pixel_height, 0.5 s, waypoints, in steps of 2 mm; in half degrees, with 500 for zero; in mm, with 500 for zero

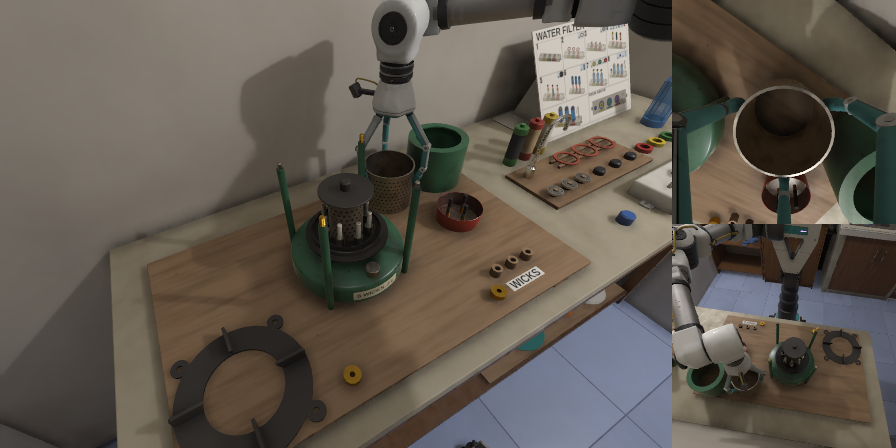R 98 428 615, 0 100 0, 86 0 52, 108, tips 0 -61 200, 52 30 200, -52 30 200. Camera 1322, -3 69 72, 100 5 0

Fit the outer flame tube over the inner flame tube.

R388163457500500500483t500516499i479488499m522487499
